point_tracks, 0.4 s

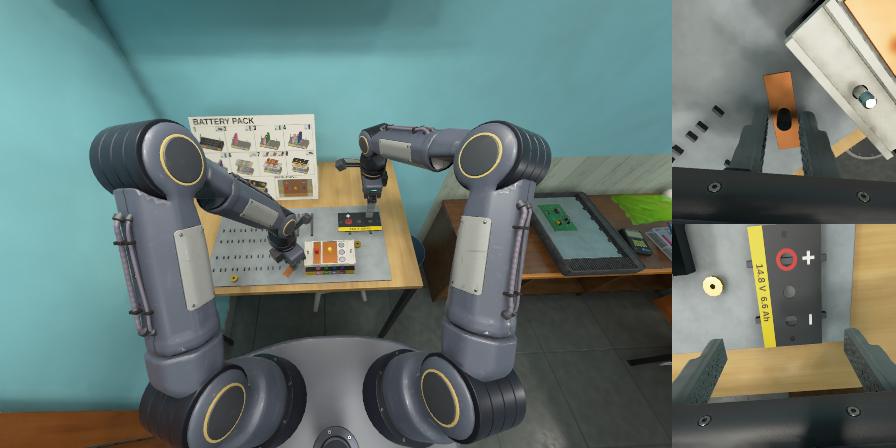R 99 -72 796, 0 58 81, -4 -81 58, 94. L -139 121 786, 0 59 81, 70 58 -42, 24. Base. Camera 742, 0 -58 -81
0: (370.8, 171.3, 0.699)
1: (368.6, 214.3, 0.763)
2: (364.5, 186.7, 0.829)
10: (284.0, 241.7, 0.688)
11: (294.7, 266.7, 0.776)
12: (285.8, 257.5, 0.795)
base: (0.000, 0.000, 0.000)

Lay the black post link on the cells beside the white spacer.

0: (370.8, 171.3, 0.698)
1: (368.6, 214.3, 0.762)
2: (364.4, 186.7, 0.829)
10: (284.3, 243.0, 0.694)
11: (292.6, 265.2, 0.787)
12: (288.5, 260.9, 0.795)
